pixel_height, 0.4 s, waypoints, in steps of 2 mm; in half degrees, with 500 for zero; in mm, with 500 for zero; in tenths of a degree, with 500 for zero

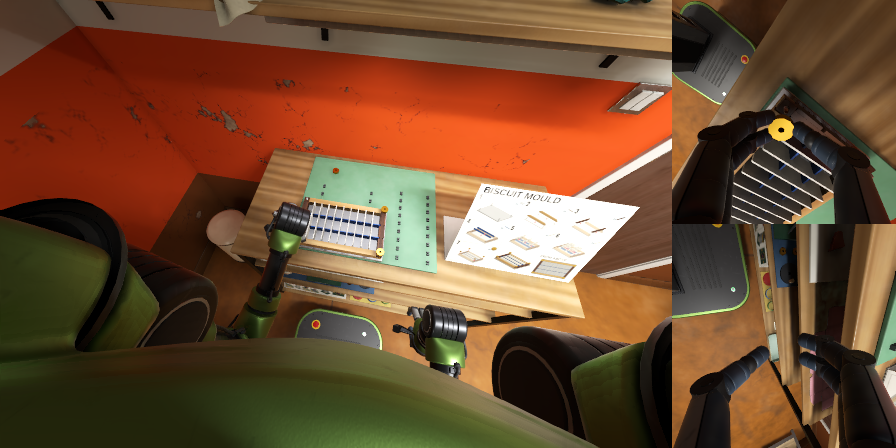R 245 783 52, 7 93 37, 16 -38 91, 31, tips 0 -25 145, 12 23 147, -12 23 146. L -137 715 333, 0 100 0, -39 0 92, 18, tips 0 17 145, 12 -18 146, -12 -18 146. Base. Camera 1614, 0 89 46, 100 0 0

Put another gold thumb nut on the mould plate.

R411321415500500500501t500500500i500500500m500501501 L295233449500500500485t500492497i500509497m500508497 B500500500
